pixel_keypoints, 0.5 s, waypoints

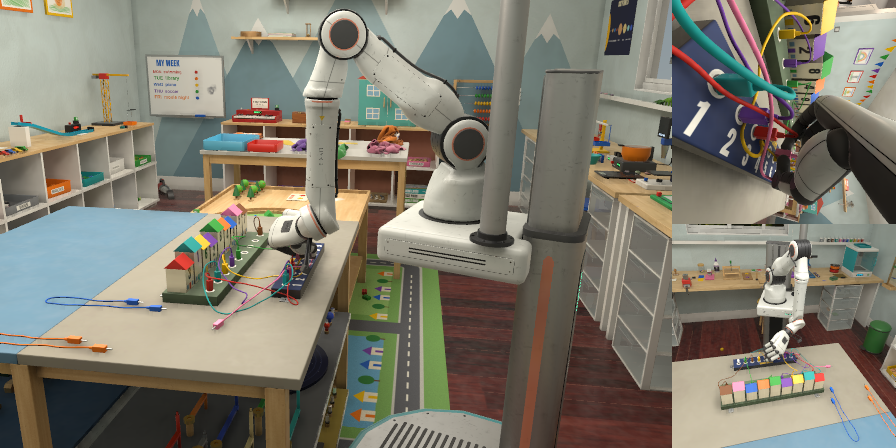R -101 85 1599, 26 40 88, -92 -19 35, 0, tips 24 51 154, 26 80 156, 9 64 89, -15 62 79, -31 60 72. Base. Camera 1338, 2 -96 -28

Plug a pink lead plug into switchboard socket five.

R449521501t502509497i502491496m500500500r501500500l501499501 B500500500
